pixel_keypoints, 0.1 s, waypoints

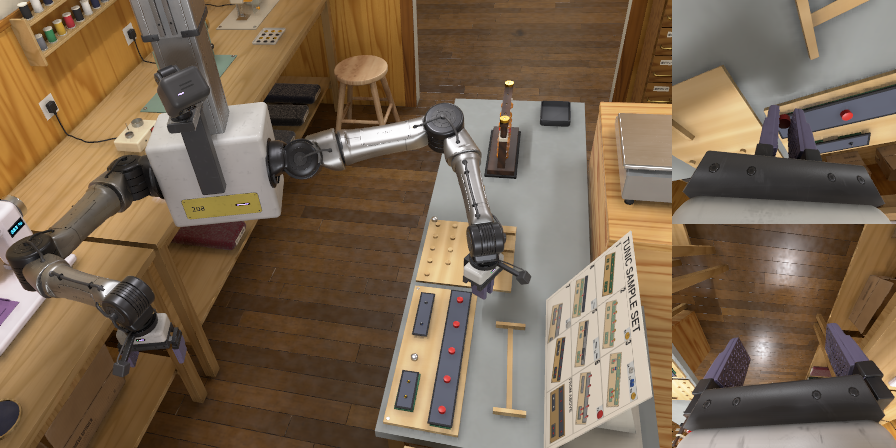R -376 275 1280, 12 74 66, -99 10 8, 94. L 365 163 1516, 12 74 66, -71 54 -46, 15. Base. Camera 1243, -12 -74 -66

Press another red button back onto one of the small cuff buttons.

R303639500 L638556490633612491639602489 B500500500
